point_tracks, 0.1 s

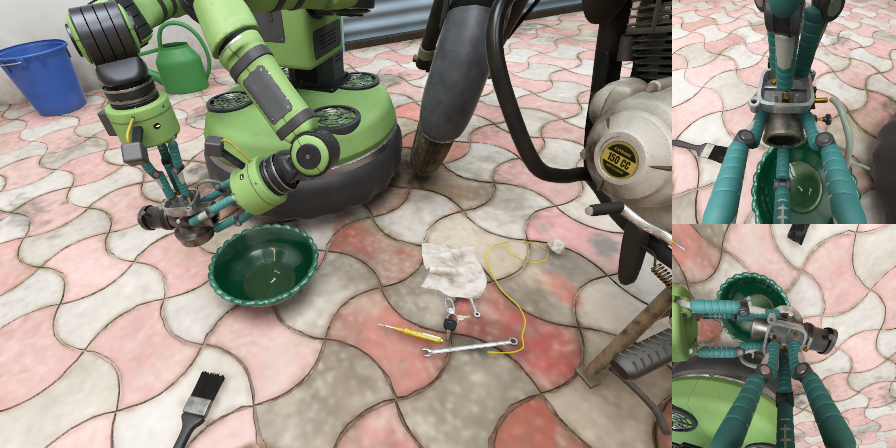R -261 -59 597, 10 76 64, -69 52 -50, 13. L -222 -14 634, -84 40 37, -26 -89 38, 46. Camera 631, -7 -75 -65
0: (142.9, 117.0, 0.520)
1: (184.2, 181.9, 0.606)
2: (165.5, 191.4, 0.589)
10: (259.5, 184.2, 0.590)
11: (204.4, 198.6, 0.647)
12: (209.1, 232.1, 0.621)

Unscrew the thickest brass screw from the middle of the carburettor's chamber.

0: (142.8, 117.0, 0.520)
1: (185.3, 184.6, 0.599)
2: (164.6, 188.7, 0.596)
10: (259.9, 183.9, 0.589)
11: (204.7, 200.2, 0.644)
12: (208.6, 228.9, 0.622)
